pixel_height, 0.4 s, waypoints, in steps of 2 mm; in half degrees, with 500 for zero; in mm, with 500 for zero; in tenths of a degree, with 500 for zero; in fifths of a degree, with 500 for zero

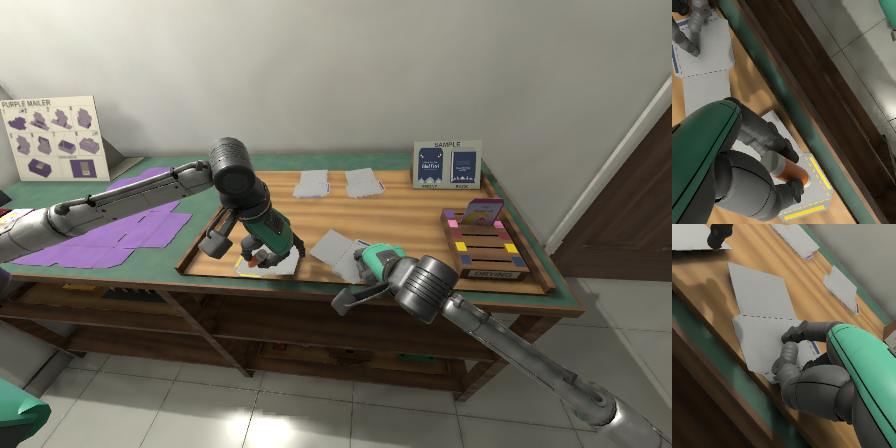R 44 438 297, -5 98 18, -23 -18 96, 0, tips 33 78 94, 29 111 121, 6 40 64, -10 37 58, -22 38 54. L -184 364 309, -61 77 18, -79 -61 -6, 12, tips 15 -31 124, 21 -59 127, 4 -58 126, -20 -135 106, -20 -37 55. Base. Head 18 29. Camera 1204, -5 67 74, 100 7 0

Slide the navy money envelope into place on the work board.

R371281382499499500500t500500500i500496501m500500500r500500501l500500500 L261256418505506502488t501488497i499508497m500505498r500500500l500501501 B500500500
